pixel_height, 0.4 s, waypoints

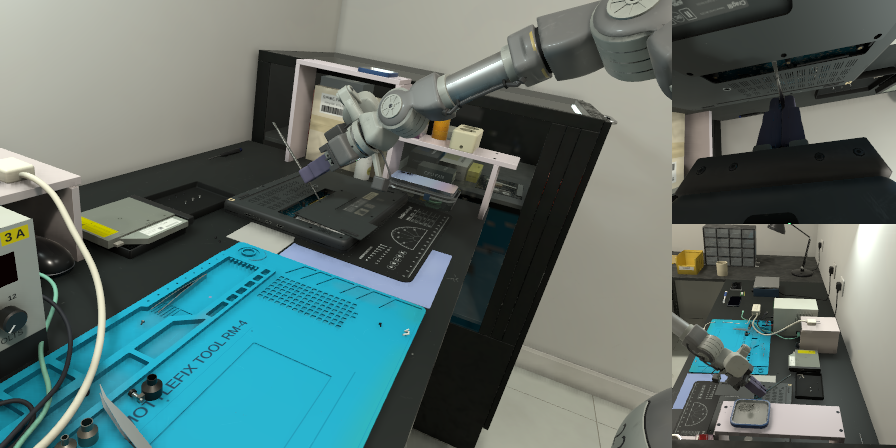R -10 270 843, -64 69 34, -47 0 -88, 5. Camera 349, 6 40 91, 99 -16 0

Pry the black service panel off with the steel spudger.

R311172082500500500495
